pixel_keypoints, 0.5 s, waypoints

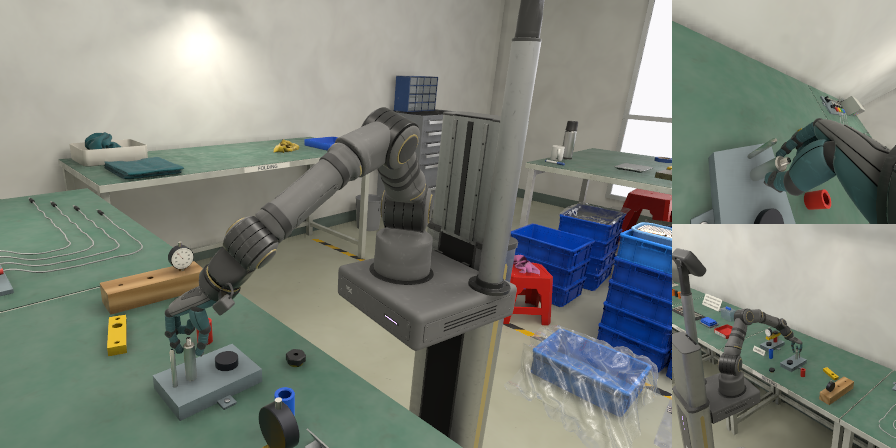R -238 200 755, -3 95 31, -97 -10 20, 12, tips 13 22 105, 15 55 106, 5 38 58. Base. Camera 1324, 3 -95 -32

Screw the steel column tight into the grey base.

R348582500358684502347681499t497517498i504483496m500500499 B500500500
